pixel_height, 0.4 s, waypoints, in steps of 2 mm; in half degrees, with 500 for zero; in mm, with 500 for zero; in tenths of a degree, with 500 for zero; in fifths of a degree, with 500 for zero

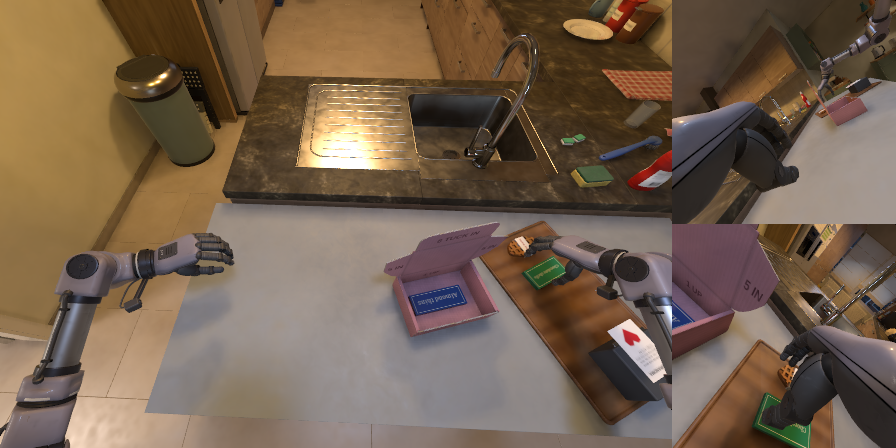R 539 650 276, -1 100 3, -39 -3 92, 72, tips 15 4 125, 24 90 125, 5 91 125, -15 90 122, -37 90 109. L -272 604 262, 61 77 16, -71 63 -32, 26, tips 15 -26 125, 22 -67 125, 5 -67 126, -13 -68 122, -32 -68 109. Base. Head 0 58. Camera 1597, 0 85 53, 100 0 0

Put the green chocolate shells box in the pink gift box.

R564261472500495500501t500500500i500500500m500500500r500500500l500500500 L222264496t500500500i500499501m500500499l500500500 B500500500
